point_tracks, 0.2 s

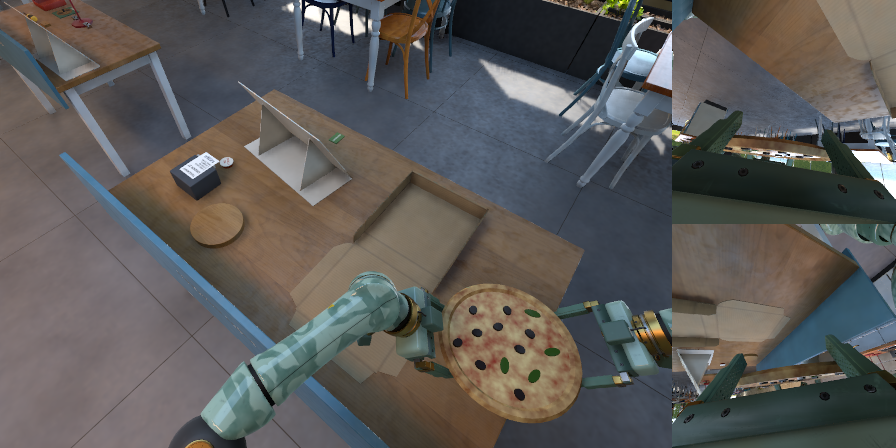R 415 230 638, -70 39 59, -6 80 -60, 110. L 200 215 643, 69 47 55, 7 -80 59, 110. Base. Camera 924, 0 -60 -80
0: (639.6, 334.5, 0.567)
1: (548.9, 314.0, 0.677)
2: (572.3, 385.6, 0.599)
10: (404.8, 317.8, 0.577)
11: (438.7, 305.3, 0.682)
12: (446.3, 375.4, 0.605)
base: (0.000, 0.000, 0.000)

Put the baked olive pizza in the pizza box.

0: (638.7, 334.4, 0.567)
1: (548.2, 314.0, 0.677)
2: (571.5, 385.6, 0.598)
10: (405.0, 317.8, 0.577)
11: (438.8, 305.4, 0.681)
12: (446.5, 375.4, 0.604)
base: (0.003, -0.008, 0.011)
